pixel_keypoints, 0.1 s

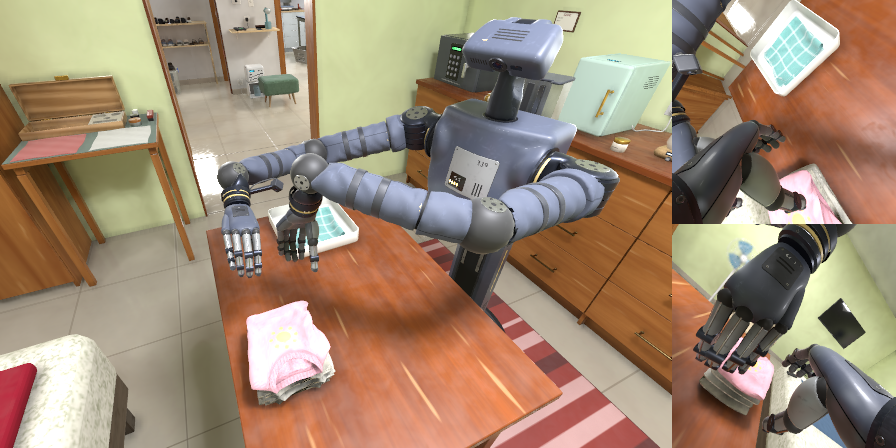R -186 90 723, 5 99 15, 36 12 -92, 79, tips 15 0 125, 21 94 126, 4 93 126, -13 91 122, -28 93 108. L -67 81 735, 6 98 19, 43 15 -89, 81, tips 15 1 124, 21 -97 126, 4 -93 126, -12 -94 123, -28 -95 107. Base. Camera 679, 0 -80 -60

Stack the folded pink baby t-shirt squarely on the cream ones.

R413462511414533525420551504t500488498i500511499m500512499r500513499l500511494 L477467473492559474471536491t500510498i500491499m500488499r500487499l500491495 B500500500
